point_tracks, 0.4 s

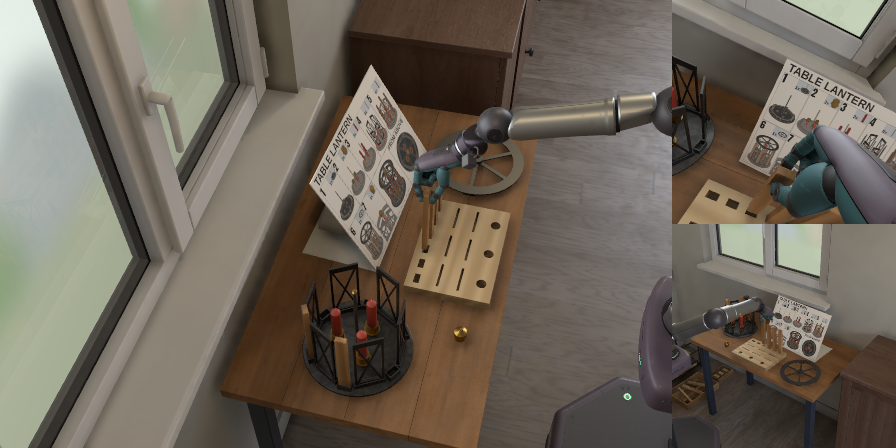R 203 -59 1891, -8 80 60, -94 -26 23, 0, tips 15 35 124, 17 57 125, 7 43 68, -10 40 60, -21 41 55. Base. Camera 1631, -5 -64 -77
0: (433.9, 150.6, 1.819)
1: (430.4, 197.5, 1.889)
2: (421.7, 195.2, 1.893)
3: (0.015, 0.035, 0.124)
4: (0.017, 0.057, 0.125)
5: (0.007, 0.043, 0.068)
6: (-0.010, 0.040, 0.060)
7: (-0.021, 0.041, 0.055)
base: (0.000, 0.000, 0.000)

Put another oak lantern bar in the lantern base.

0: (431.8, 134.1, 1.718)
1: (427.2, 184.2, 1.787)
2: (418.1, 181.4, 1.793)
3: (0.016, 0.045, 0.121)
4: (0.018, 0.047, 0.121)
5: (0.007, 0.043, 0.065)
6: (-0.010, 0.041, 0.058)
7: (-0.021, 0.041, 0.052)
